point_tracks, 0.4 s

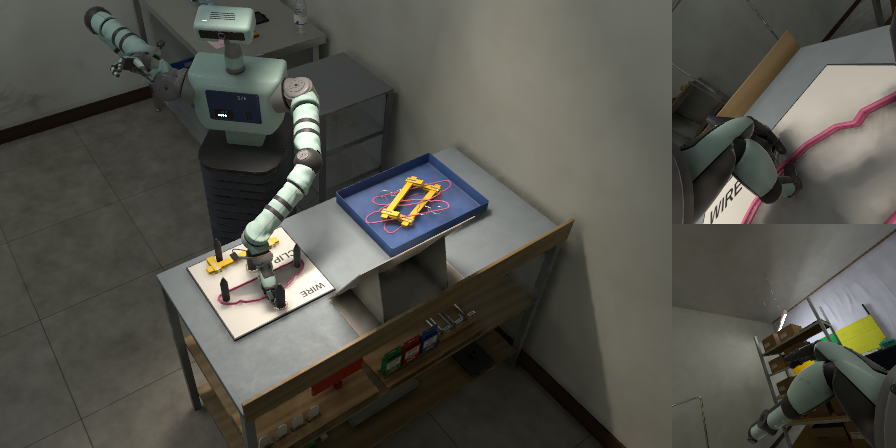R -571 -423 1772, 48 66 -58, -73 -7 -68, 81, tips 13 -10 103, 18 89 104, 3 90 105. L -211 228 1937, -1 75 66, -48 -58 66, 7, tips 15 -25 91, 15 -53 92, 6 -37 57. Base. Camera 2349, 2 -72 -69
0: (122.7, 53.7, 1.842)
1: (150.8, 78.7, 1.806)
2: (117.2, 70.4, 1.738)
3: (0.013, -0.010, 0.103)
4: (0.018, 0.089, 0.104)
5: (0.003, 0.090, 0.105)
10: (264.9, 269.3, 1.858)
11: (265.5, 293.5, 1.946)
12: (269.1, 299.3, 1.928)
13: (0.015, -0.025, 0.091)
14: (0.015, -0.053, 0.092)
15: (0.006, -0.037, 0.057)
base: (0.000, 0.000, 0.000)

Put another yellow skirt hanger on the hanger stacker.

0: (122.7, 53.6, 1.842)
1: (150.9, 78.6, 1.806)
2: (117.3, 70.4, 1.738)
10: (264.8, 265.9, 1.849)
11: (265.4, 290.4, 1.937)
12: (269.0, 296.3, 1.918)
14: (0.015, -0.054, 0.091)
15: (0.006, -0.036, 0.062)
